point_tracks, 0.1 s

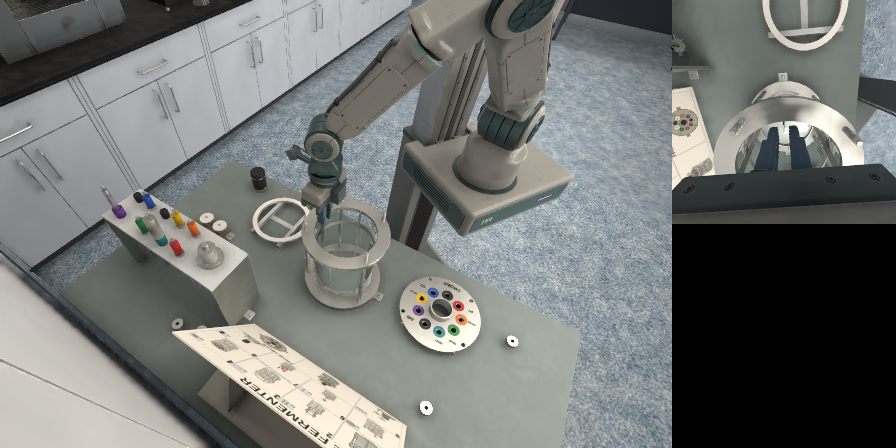R -27 -19 816, -3 64 77, 54 -64 55, 12. Base. Camera 840, 3 -64 -77
0: (323.8, 177.6, 0.723)
1: (319.6, 219.3, 0.807)
2: (327.1, 210.8, 0.825)
base: (0.000, 0.000, 0.000)

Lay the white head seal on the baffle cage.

0: (323.8, 161.9, 0.690)
1: (319.5, 207.0, 0.774)
2: (327.3, 198.5, 0.791)
